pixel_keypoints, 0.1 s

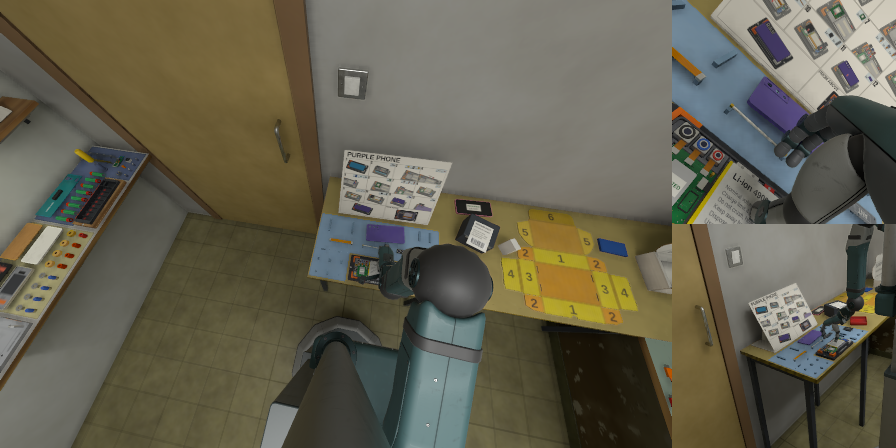R 175 145 881, 2 35 94, 20 -92 34, 47, tips 15 15 124, 21 77 125, 4 78 125. Base. Head 100 66. Camera 908, 0 -41 -91

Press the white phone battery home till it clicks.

R548545510542565512543544507t500500500i500500501m500500500 B500500500 E499500
